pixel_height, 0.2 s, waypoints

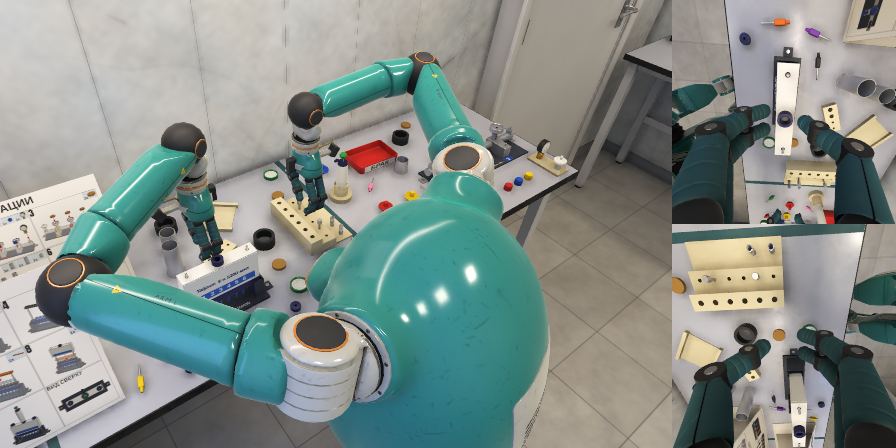R -39 731 873, 0 100 0, 60 0 -80, 29, tips 0 -24 145, 12 22 146, -12 23 147. L -235 704 696, 0 100 -2, -61 1 80, 29, tips 0 24 145, 12 -23 146, -12 -23 146. Base. Camera 924, 3 67 74, 100 -4 0

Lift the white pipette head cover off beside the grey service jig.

R304200193500500500501t500500500i500501500m500500500 L203247207501500501501t500500500i500500500m500500500 B500500500
